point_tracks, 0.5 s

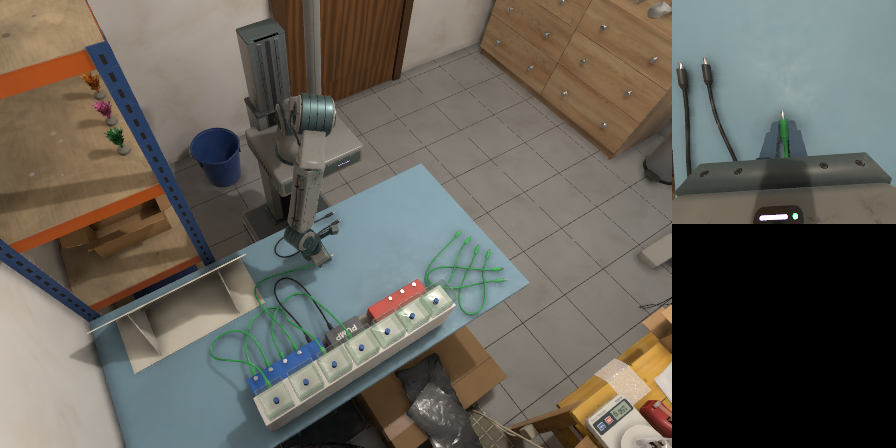R -32 109 1401, 33 34 88, 48 75 -47, 11. Base. Camera 1266, 2 -53 -84
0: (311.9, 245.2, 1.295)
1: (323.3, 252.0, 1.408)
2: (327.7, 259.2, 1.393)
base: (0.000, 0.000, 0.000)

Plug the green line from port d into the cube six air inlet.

0: (302.8, 246.6, 1.201)
1: (319.1, 259.1, 1.304)
2: (320.0, 264.8, 1.293)
